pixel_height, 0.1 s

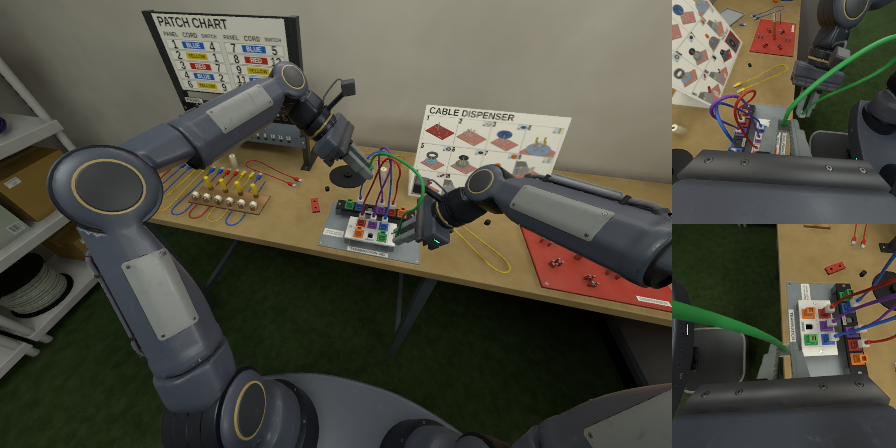R 149 451 382, -52 82 24, 21 -15 97, 16. L 67 318 458, 72 68 -14, -20 0 -98, 16. Base. Camera 593, 0 73 68, 100 0 0

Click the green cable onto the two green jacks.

R395233143493535496484 L345177245499501500484 B500500500
